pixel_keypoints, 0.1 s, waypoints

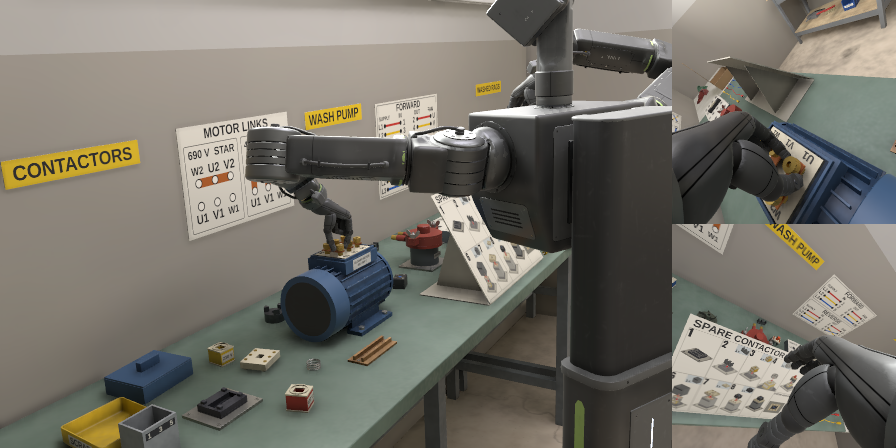R 453 -245 1606, 7 97 23, -50 -17 85, 81, tips 13 -10 103, 18 89 104, 3 90 105, -11 90 102, -24 88 86. L 6 48 1515, 4 97 22, -82 16 -55, 10, tips 14 -25 105, 13 -56 106, 5 -38 53, -8 -35 47, -18 -35 43. Base. Camera 599, -7 -97 -23

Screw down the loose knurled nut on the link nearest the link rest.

R686271500702348500671346500 L499451499499533494505526504t500501500i500499500m500500501r500500501l500500500 B500500500
